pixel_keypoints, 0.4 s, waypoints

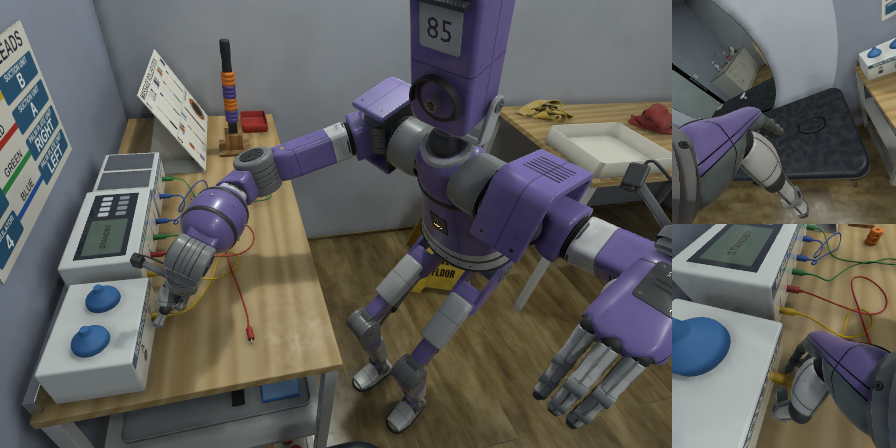R -369 202 821, -40 90 17, -17 -26 95, 14, tips 17 26 107, 18 66 107, 7 44 66, -10 41 59. L 252 145 407, -8 76 64, 78 -35 52, 96, tips 15 12 123, 21 -106 124, 4 -106 125, -13 -107 122. Base. Camera 1517, 8 -76 -64

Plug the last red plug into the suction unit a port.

R344563499324645495328631502t500501500i500501500m499500507r500499507 B500501500
